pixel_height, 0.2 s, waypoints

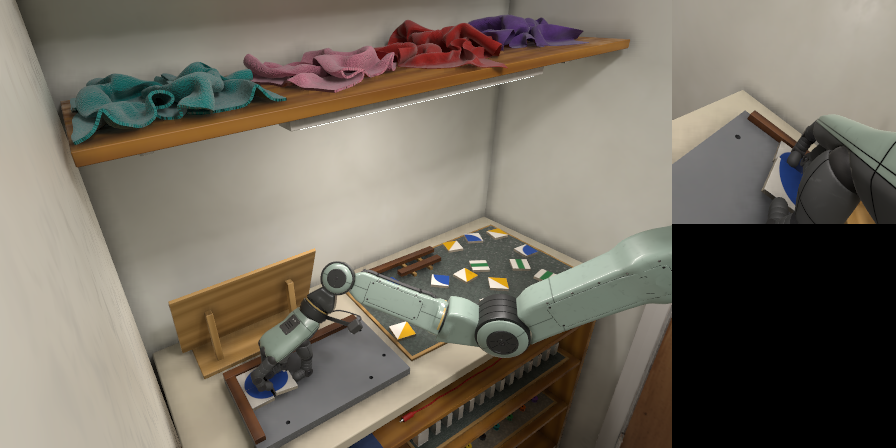R -162 743 650, -18 98 -11, -84 -21 -51, 28, tips 22 25 129, 22 89 131, 8 54 76, -14 52 67. Camera 769, -3 48 88, 100 6 0

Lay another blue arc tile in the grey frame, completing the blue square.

R281382031500500500501t500500500i500500500m500500500r500500500
